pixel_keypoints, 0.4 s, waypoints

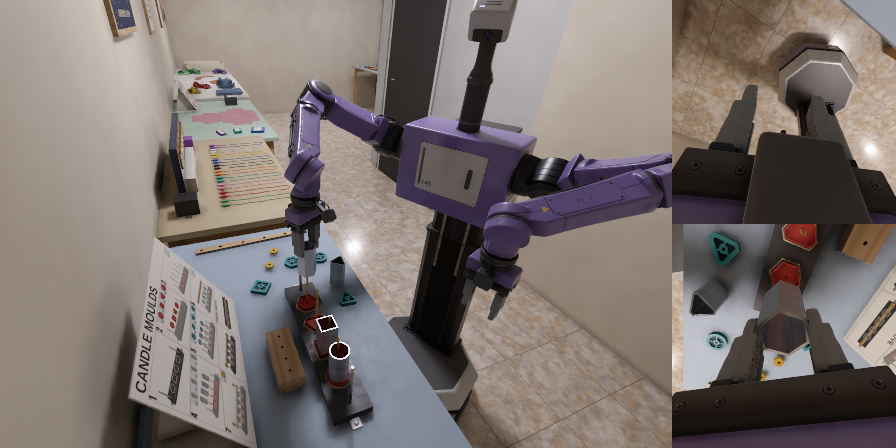R -76 59 849, -3 85 52, -62 40 -68, 44. L 321 181 739, -3 85 52, -68 -40 61, 51. Base. Camera 718, 3 -85 -52

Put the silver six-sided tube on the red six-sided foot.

R470520558477568549463583558 L657556500 B500500500
